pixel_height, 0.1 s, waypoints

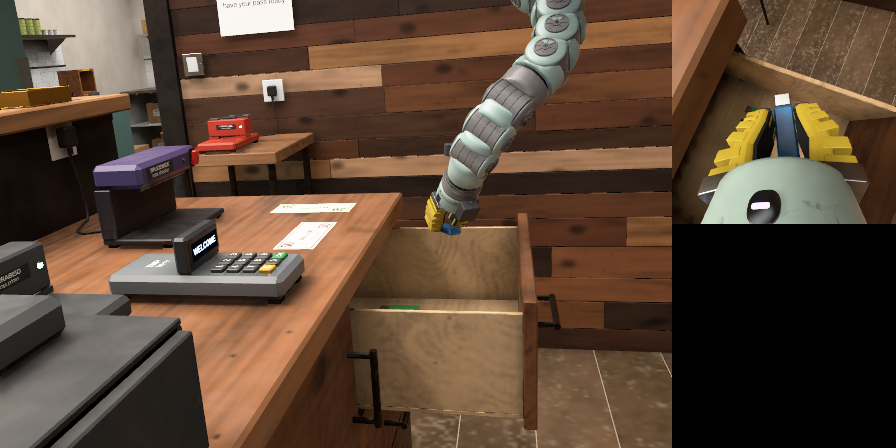R 179 328 1175, -19 76 62, 96 1 27, 20. Camera 513, -2 26 96, 100 8 0

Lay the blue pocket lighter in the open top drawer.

R445231162500500500487
